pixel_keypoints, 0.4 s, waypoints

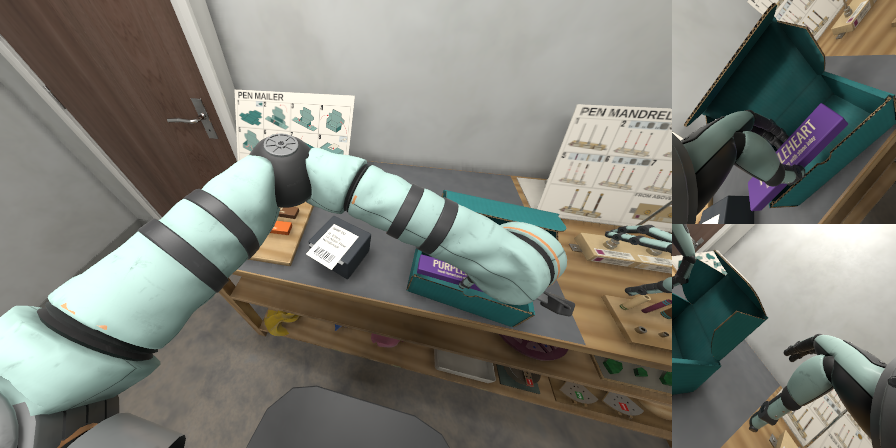R 498 66 386, -8 12 99, -18 -98 11, 81, tips 13 -10 103, 18 89 104, 4 89 105. L 250 97 439, 3 67 74, -38 69 -61, 33, tips 13 -16 105, 18 -62 105, 4 -62 105. Base. Camera 1352, -4 -67 -74

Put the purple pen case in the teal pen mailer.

R891562500t500500500i500499500m500501500 L674518491640587504640563483t501486497i500509498m500506499 B500500500
